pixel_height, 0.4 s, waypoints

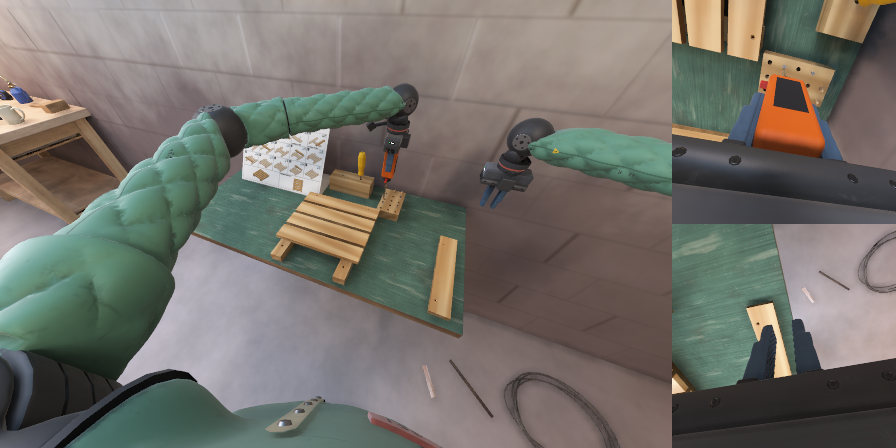R 472 457 532, 0 100 0, 92 0 -39, 19. L 191 427 707, 0 100 0, 39 0 92, 42. Base. Head 11 45. Camera 645, 0 72 70, 100 1 0

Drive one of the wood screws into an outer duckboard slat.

R487202189501501500500 L389167203500500499490 B500500501 E500500
